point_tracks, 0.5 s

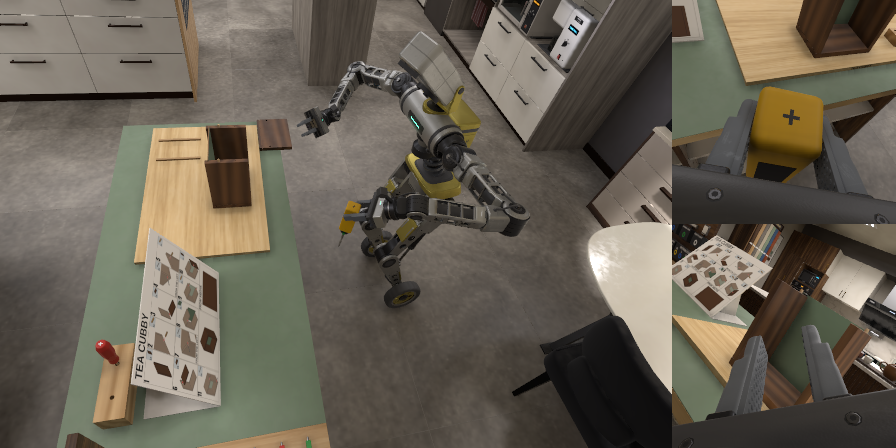R -129 -366 1534, -54 46 -71, -42 -87 -25, 29. L 43 -39 1217, -89 4 45, 28 -72 63, 42. Base. Camera 2019, 11 -63 -77
0: (319.1, 119.8, 1.619)
1: (304.4, 134.3, 1.540)
2: (298.8, 122.5, 1.528)
10: (386.3, 207.9, 1.163)
11: (351.7, 203.4, 1.237)
12: (346.5, 217.5, 1.198)
base: (0.000, 0.000, 0.000)

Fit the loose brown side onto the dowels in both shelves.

0: (320.6, 119.8, 1.677)
1: (295.9, 127.8, 1.621)
2: (295.5, 115.4, 1.604)
10: (386.5, 207.7, 1.163)
11: (351.4, 204.2, 1.233)
12: (347.0, 216.1, 1.200)
